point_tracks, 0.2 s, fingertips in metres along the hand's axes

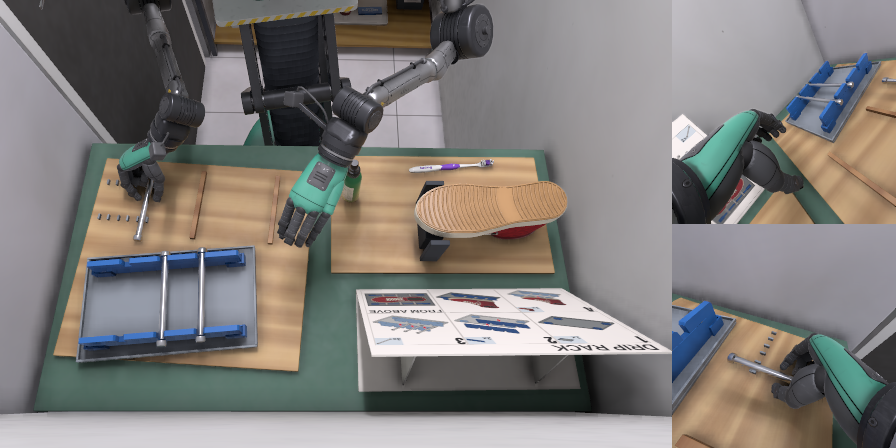R -397 -59 962, -5 75 66, -100 -6 0, 13, tips 15 27 124, 15 66 125, 6 44 74, -10 40 66, -21 40 60. L -68 -13 824, -23 50 84, 43 -72 55, 75, tips 15 -2 125, 21 -92 126, 4 -92 126, -12 -92 122, -27 -90 109. Base. Camera 911, 3 -36 -93
0: (131.7, 145.4, 0.883)
1: (153.6, 195.2, 0.962)
2: (138.0, 194.3, 0.962)
3 thumb: (0.015, 0.027, 0.124)
4 index: (0.015, 0.066, 0.125)
5 middle: (0.006, 0.044, 0.074)
6 ring: (-0.010, 0.040, 0.066)
7 little: (-0.021, 0.040, 0.060)
10: (309.1, 176.7, 0.724)
11: (309.2, 197.4, 0.850)
12: (284.4, 235.0, 0.798)
13 thumb: (0.015, -0.002, 0.125)
14 index: (0.021, -0.092, 0.126)
15 middle: (0.004, -0.092, 0.126)
16 ring: (-0.012, -0.092, 0.122)
17 little: (-0.027, -0.090, 0.109)
base: (0.000, 0.000, 0.000)

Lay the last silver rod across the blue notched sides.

0: (132.0, 146.0, 0.885)
1: (153.8, 195.5, 0.964)
2: (138.3, 194.6, 0.964)
5 middle: (0.006, 0.044, 0.073)
6 ring: (-0.010, 0.040, 0.065)
10: (309.1, 176.9, 0.724)
11: (309.2, 197.5, 0.850)
12: (284.3, 235.3, 0.798)
14 index: (0.021, -0.091, 0.126)
17 little: (-0.028, -0.093, 0.108)
